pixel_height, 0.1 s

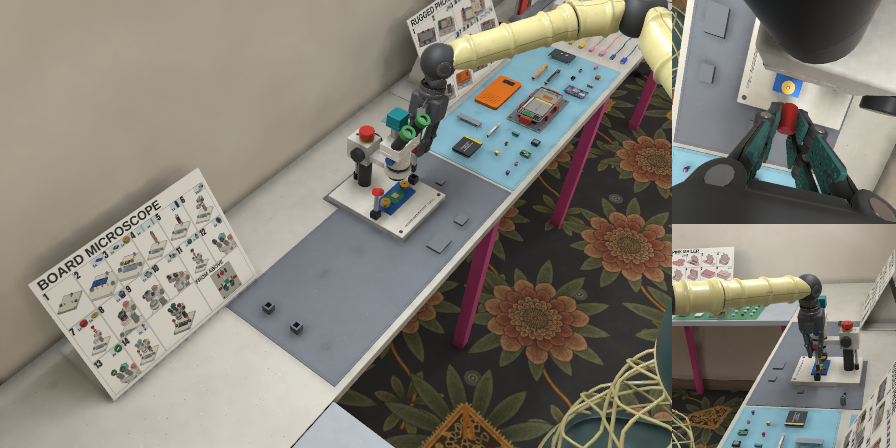R 214 1066 1280, -12 98 -13, -77 -1 64, 18. Camera 1204, 0 73 68, 100 0 0

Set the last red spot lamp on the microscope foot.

R418145136500500500492
